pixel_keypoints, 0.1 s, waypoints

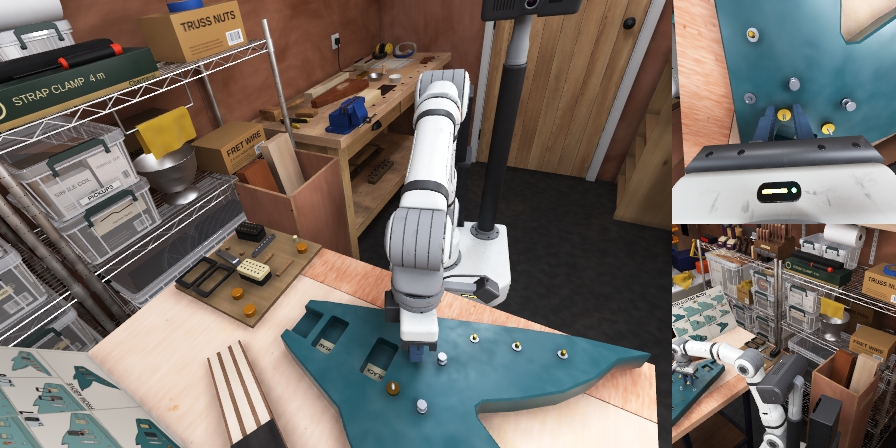R 127 193 542, 13 79 61, -13 62 -78, 25. Base. Camera 561, -13 -78 -61

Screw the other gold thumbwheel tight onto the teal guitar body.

R578603505566664500587692507 B500500500
